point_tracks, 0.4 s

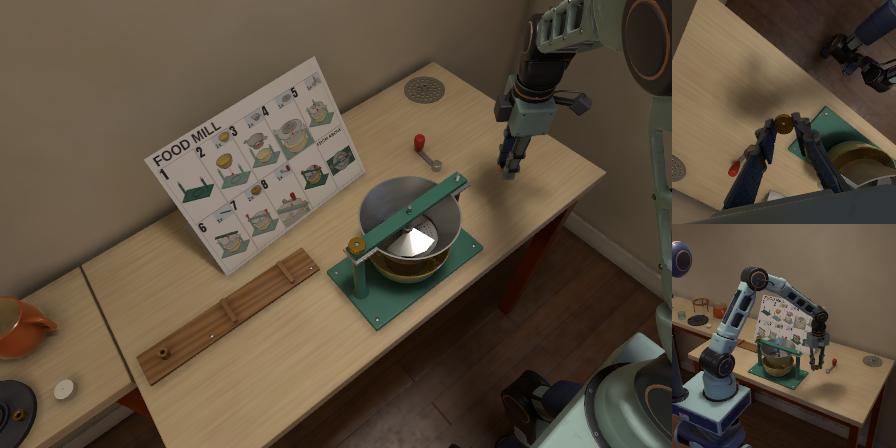R 342 -121 891, 9 55 83, -2 83 -55, 28. Base. Camera 850, -8 -57 -82
0: (522.0, 117.5, 0.792)
1: (504.1, 153.5, 0.905)
2: (508.7, 171.8, 0.878)
base: (0.000, 0.000, 0.000)

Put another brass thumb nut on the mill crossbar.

0: (501.7, 111.7, 0.751)
1: (482.9, 156.5, 0.855)
2: (491.8, 162.6, 0.845)
